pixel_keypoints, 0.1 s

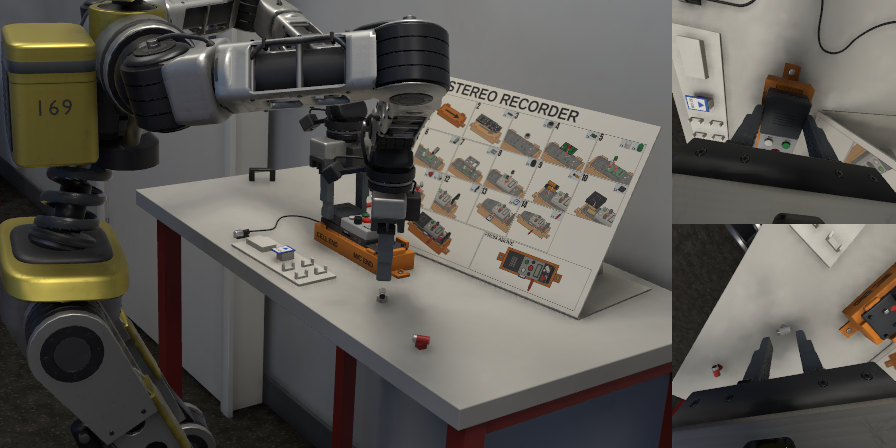R 70 62 1532, -5 94 33, 5 -33 94, 34. L 14 -26 1755, -1 96 29, 84 -15 53, 55. Base. Camera 615, 4 -94 -33

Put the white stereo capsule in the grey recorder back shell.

R552445500 L509375501524477500491485502 B500500500
